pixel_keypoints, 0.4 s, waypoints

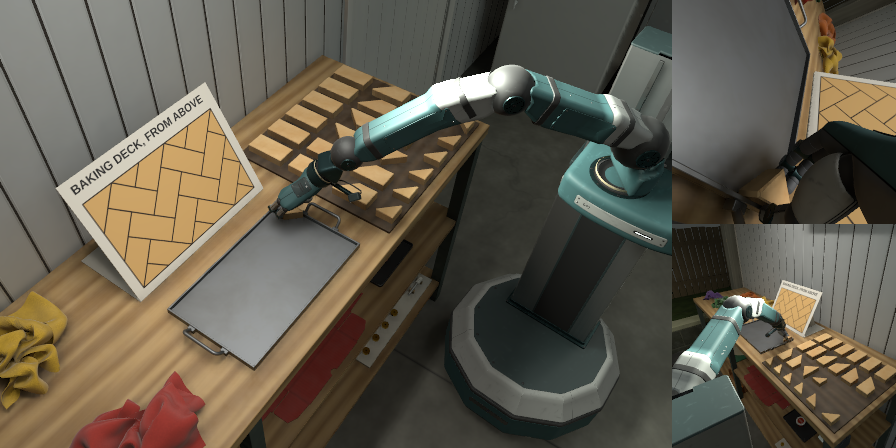R -116 -38 1463, -27 26 93, -83 42 -36, 24, tips 15 27 124, 21 69 126, 4 63 125. Base. Camera 1114, 3 -65 -76

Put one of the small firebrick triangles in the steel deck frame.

R462452500461468502442483498t500492500i500507500m500508500 B500500500
